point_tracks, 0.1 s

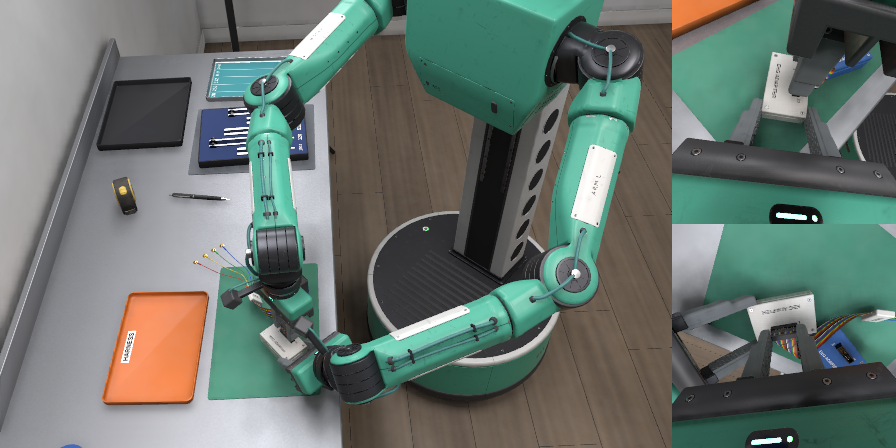R -90 186 1218, 1 69 72, -65 -54 53, 29. L -70 235 1217, -49 2 87, 75 -49 44, 49. Camera 1077, -3 -68 -73
0: (280.6, 284.4, 1.132)
1: (293.5, 334.6, 1.205)
2: (277.1, 317.7, 1.231)
10: (328.3, 363.8, 1.112)
11: (310.9, 342.4, 1.232)
12: (281.2, 364.5, 1.202)

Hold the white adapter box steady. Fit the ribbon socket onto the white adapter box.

0: (280.7, 286.4, 1.135)
1: (291.9, 334.7, 1.211)
2: (278.7, 321.0, 1.232)
10: (328.4, 364.4, 1.114)
11: (309.2, 344.7, 1.232)
12: (283.7, 363.7, 1.206)
